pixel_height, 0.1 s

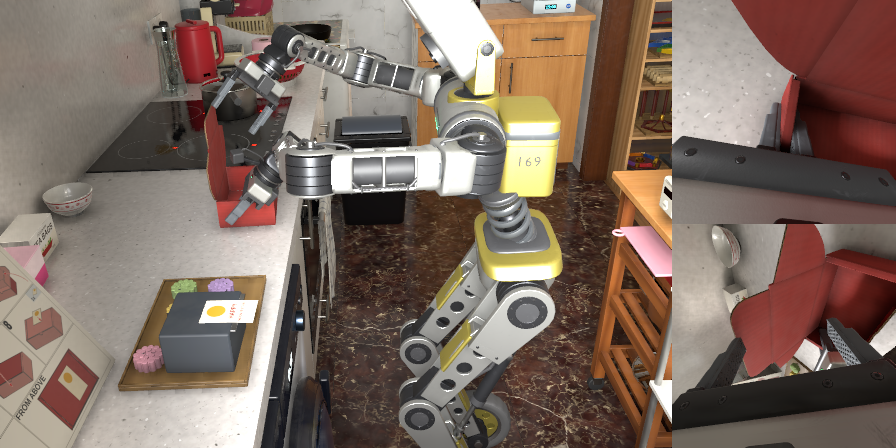R -255 472 1434, -62 71 -33, 65 70 29, 101. L -266 657 1288, -68 73 -3, -5 0 100, 9. Base. Camera 684, -2 47 88, 100 5 0

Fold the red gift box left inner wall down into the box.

R226115217479516495500 L232220015499500503491 B500500500
